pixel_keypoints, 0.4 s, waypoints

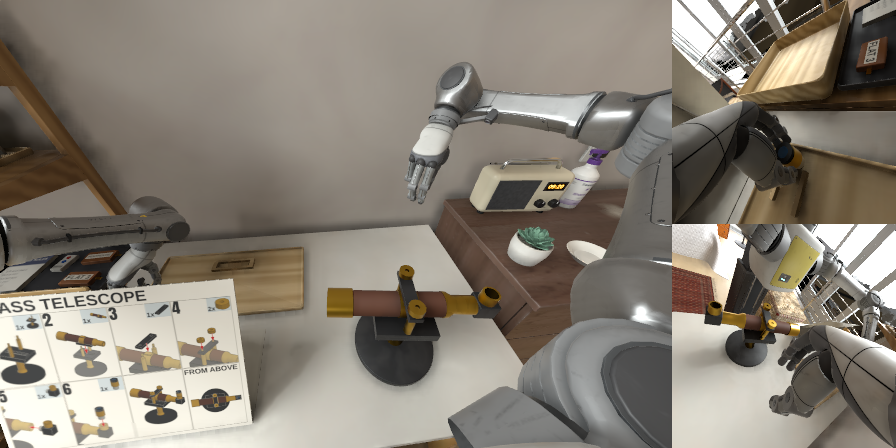R 214 -81 549, 0 77 63, -63 49 -60, 49, tips 13 18 134, 25 83 136, 6 84 135, -11 43 71. L -524 183 617, 0 78 62, 62 -49 61, 37, tips 14 -25 134, 26 -77 135, 7 -78 135, -11 -44 71. Base. Head -21 39. Camera 585, 0 -78 -63

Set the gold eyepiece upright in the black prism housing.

R599376499t500499500i500500500m500500500r500500499 L285555503319591497302607510t501493501i500509500m500509500r500500500 B500500500 E500500
